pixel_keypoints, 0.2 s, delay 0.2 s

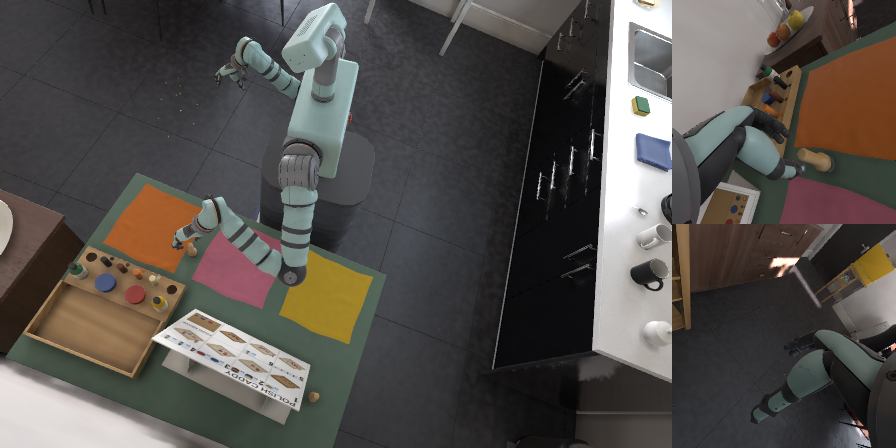R -411 -539 1610, -3 44 90, -98 -18 5, 81, tips 13 -10 103, 18 89 104, 3 90 105. L -475 56 1326, -19 41 89, 89 -32 34, 38, tips 13 -14 104, 17 -65 105, 3 -65 105. Base. Camera 2214, 19 -41 -89

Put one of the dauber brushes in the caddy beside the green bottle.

R388257500407296500382290500 L349504508364521508343531506t500499500i500501500m500500500 B500500500
